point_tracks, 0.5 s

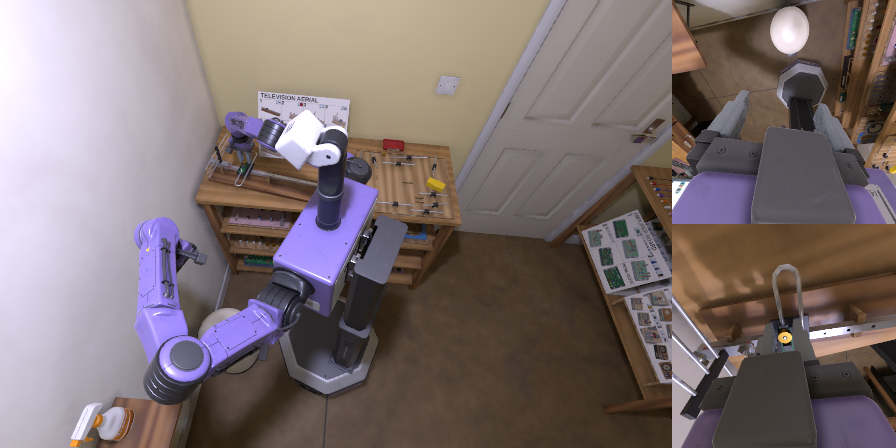R -407 -292 1529, -6 56 83, 98 21 -7, 26. L -432 142 972, -5 55 83, 41 -75 52, 94. Base. Camera 1233, 6 -55 -83
0: (239.9, 137.9, 1.429)
1: (239.7, 157.3, 1.531)
2: (249.5, 159.2, 1.527)
10: (169.3, 252.3, 0.872)
11: (196.5, 256.6, 1.001)
12: (170.9, 289.4, 0.942)
base: (0.000, 0.000, 0.000)

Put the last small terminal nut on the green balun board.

0: (241.9, 131.9, 1.405)
1: (241.6, 151.9, 1.507)
2: (251.6, 153.9, 1.503)
10: (169.4, 252.3, 0.872)
11: (196.5, 256.5, 1.002)
12: (170.9, 289.4, 0.942)
